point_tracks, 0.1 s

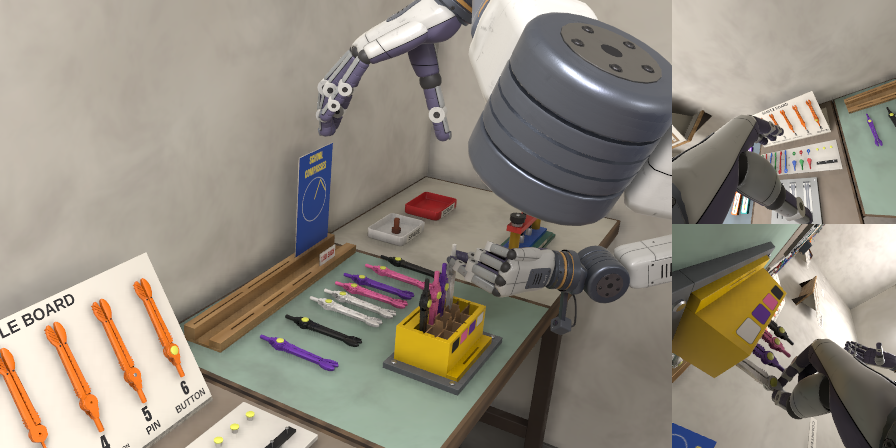R 191 55 1169, -85 -35 38, -49 31 -82, 0, tips 15 38 124, 16 58 126, 6 45 64, -10 43 56, -22 42 52. L 53 -104 791, -3 92 39, 98 10 -15, 96, tips 15 12 123, 21 -106 124, 4 -106 125, -13 -107 122, -28 -104 102. Base. Camera 643, 4 -92 -39
0: (531.6, 288.0, 1.123)
1: (460.1, 255.9, 1.177)
2: (455.5, 260.4, 1.161)
3: (0.015, 0.038, 0.124)
4: (0.016, 0.058, 0.126)
5: (0.006, 0.045, 0.064)
6: (-0.010, 0.043, 0.056)
7: (-0.022, 0.042, 0.052)
10: (393.0, 6.0, 0.744)
11: (441.1, 128.7, 0.782)
12: (331.2, 119.7, 0.799)
13: (0.015, 0.012, 0.123)
14: (0.021, -0.106, 0.124)
15: (0.004, -0.106, 0.125)
16: (-0.013, -0.107, 0.122)
17: (-0.028, -0.104, 0.102)
base: (0.000, 0.000, 0.000)

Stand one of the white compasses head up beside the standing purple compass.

0: (530.1, 298.1, 1.130)
1: (459.0, 265.9, 1.184)
2: (454.4, 270.4, 1.168)
3: (0.016, 0.045, 0.122)
4: (0.017, 0.050, 0.123)
7: (-0.021, 0.041, 0.052)
10: (392.9, 6.3, 0.744)
11: (441.1, 128.9, 0.782)
12: (331.2, 120.0, 0.800)
